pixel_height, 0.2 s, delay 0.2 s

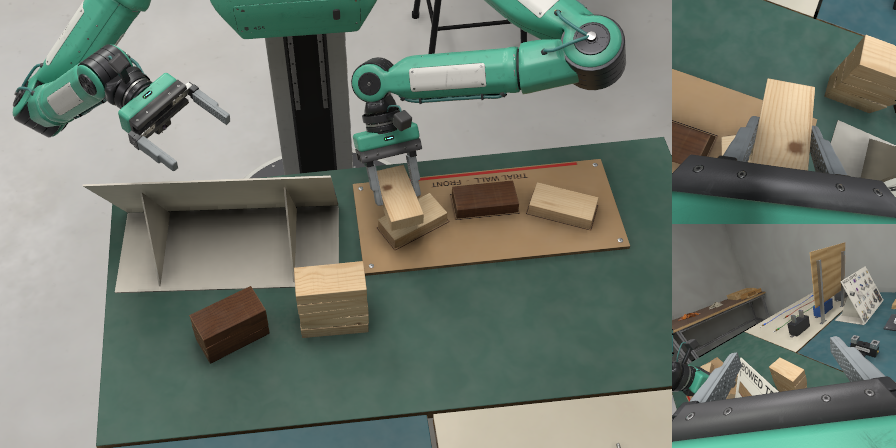R -282 1146 1075, 76 15 -63, -64 4 -77, 110. L 38 1373 1136, 16 79 -59, -97 0 -26, 60. Base. Camera 1516, -4 79 61, 100 5 0

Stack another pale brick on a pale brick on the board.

R196138370500500500500 L398198105500471500488 B500500500
